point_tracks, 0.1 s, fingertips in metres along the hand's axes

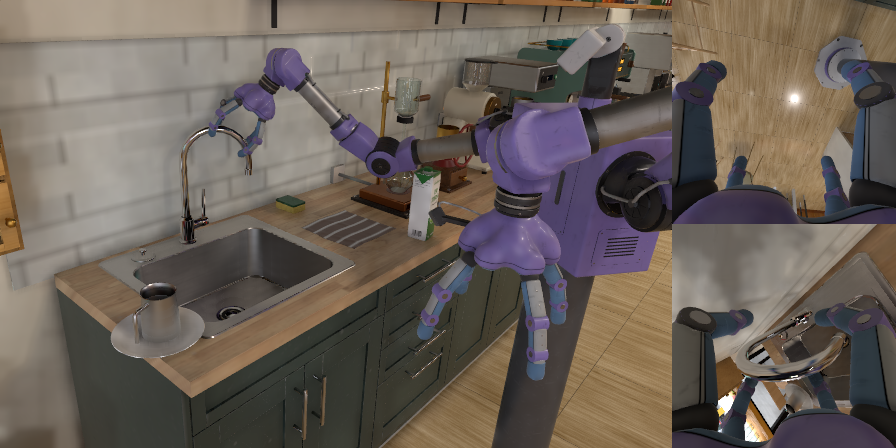R -315 -258 1608, -63 73 27, 60 68 -42, 120, tips 0 -70 179, 70 0 179, 0 70 179, -70 1 179. L 237 146 812, -5 92 40, -24 -40 89, 195, tips 0 110 179, 110 0 179, 0 -110 179, -110 0 179. Camera 904, 5 -92 -40
0: (252.7, 104.1, 1.575)
1: (217.0, 121.8, 1.638)
2: (241.4, 150.6, 1.578)
3 thumb: (0.000, -0.070, 0.179)
4 index: (0.070, 0.000, 0.179)
5 middle: (0.000, 0.070, 0.179)
6 ring: (-0.070, 0.001, 0.179)
10: (507.0, 248.4, 0.765)
11: (460.9, 284.7, 0.908)
12: (534.0, 365.5, 0.717)
13 thumb: (0.000, 0.110, 0.179)
14 index: (0.110, 0.000, 0.179)
15 middle: (0.000, -0.110, 0.179)
16 ring: (-0.110, 0.000, 0.179)

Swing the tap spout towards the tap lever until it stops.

0: (255.2, 103.3, 1.551)
1: (220.3, 121.1, 1.620)
2: (242.4, 150.2, 1.554)
3 thumb: (0.000, -0.069, 0.179)
4 index: (0.069, 0.000, 0.179)
5 middle: (0.000, 0.069, 0.179)
6 ring: (-0.069, -0.006, 0.178)
10: (507.0, 248.4, 0.765)
11: (460.9, 284.6, 0.908)
12: (534.0, 365.4, 0.717)
